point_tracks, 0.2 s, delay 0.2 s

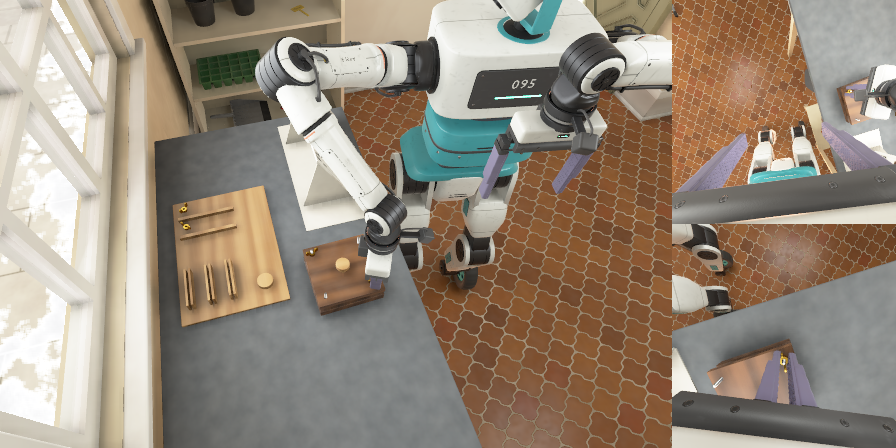R 93 130 975, 1 57 82, -18 81 -56, 13. L 343 -67 773, 1 56 83, -100 7 -4, 128. Base. Camera 1769, -1 -56 -83
0: (379.1, 252.8, 0.876)
1: (376.1, 272.9, 0.984)
2: (374.3, 285.5, 0.966)
10: (548.0, 138.9, 0.674)
11: (481.7, 189.1, 0.770)
12: (560.5, 183.7, 0.776)
base: (0.000, 0.000, 0.000)

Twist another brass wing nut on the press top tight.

0: (378.0, 252.5, 0.877)
1: (378.0, 276.9, 0.979)
2: (370.3, 280.2, 0.974)
10: (547.7, 138.7, 0.674)
11: (481.5, 189.0, 0.770)
12: (560.2, 183.5, 0.776)
